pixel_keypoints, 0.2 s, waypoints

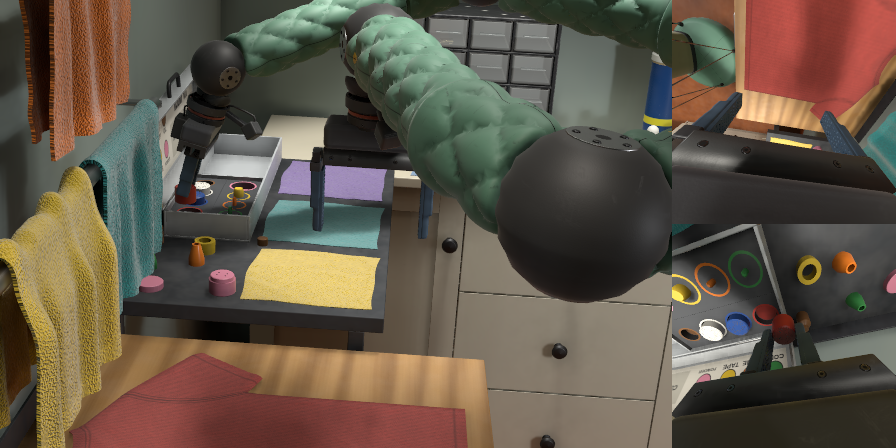R -249 -65 1812, -29 88 37, -10 36 -93, 31. L 40 -1 1257, -4 93 37, -99 -7 8, 110. Base. Camera 708, 4 -93 -37

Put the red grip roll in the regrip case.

R372343516357433514351447517 L538347500478491500589503500 B500500500
